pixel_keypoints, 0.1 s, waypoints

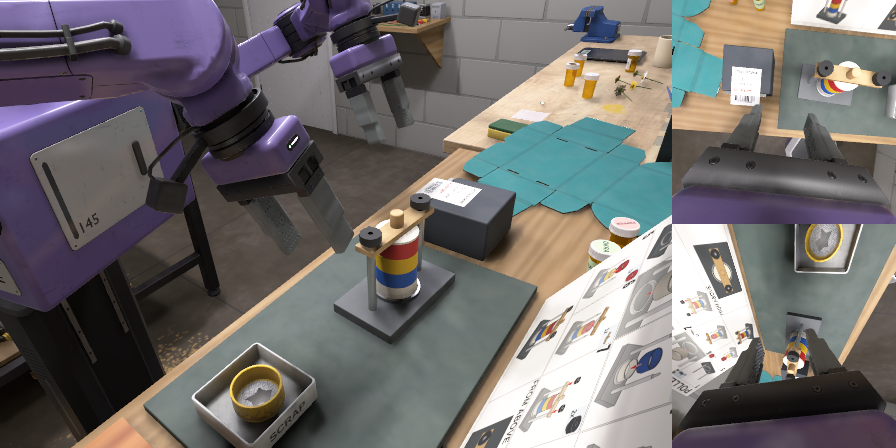R -24 13 458, 46 72 51, -79 7 62, 60. L 81 -146 677, 38 88 27, -68 47 -56, 60. Base. Camera 457, -6 -84 -54

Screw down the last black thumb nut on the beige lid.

done
